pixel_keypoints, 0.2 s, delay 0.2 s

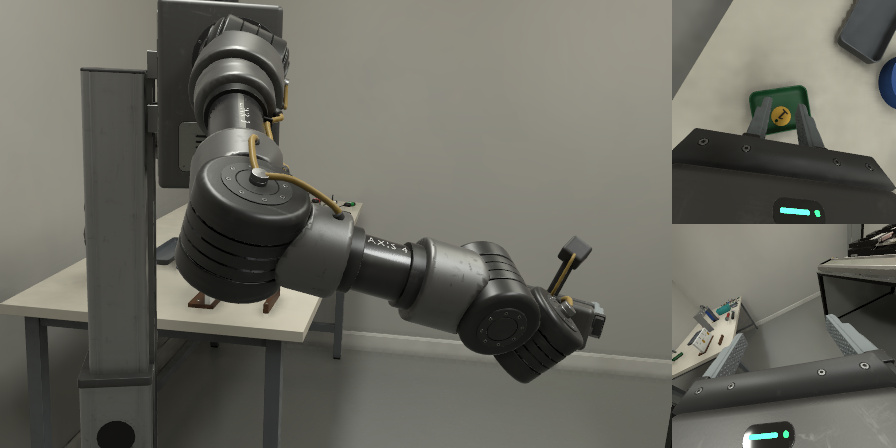R 265 93 863, 35 -8 94, 91 26 -32, 110. L -653 96 1954, -14 71 69, 98 1 19, 34. Camera 1409, 5 -98 -22

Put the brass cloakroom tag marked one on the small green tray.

R700637500656587500759631500 L272466483293512485260512482
